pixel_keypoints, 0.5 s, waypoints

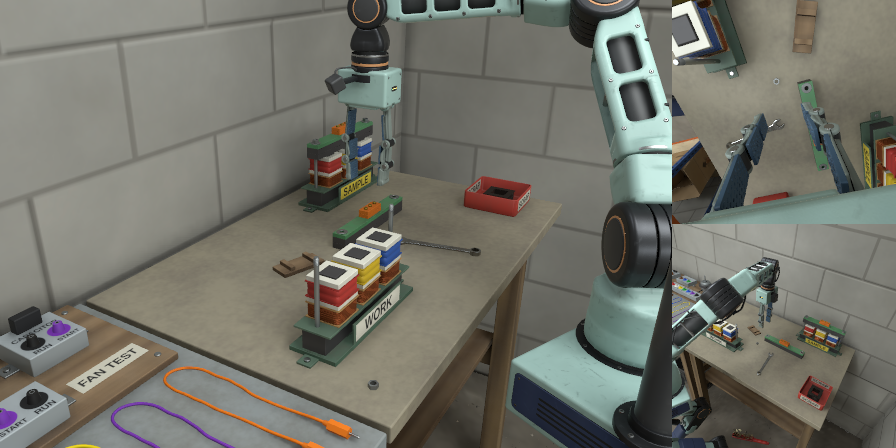R 57 -98 1120, 0 92 40, -85 -21 48, 52. Base. Camera 530, 0 -91 -40

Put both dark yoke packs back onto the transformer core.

R535352616549443614518433611 B500500500
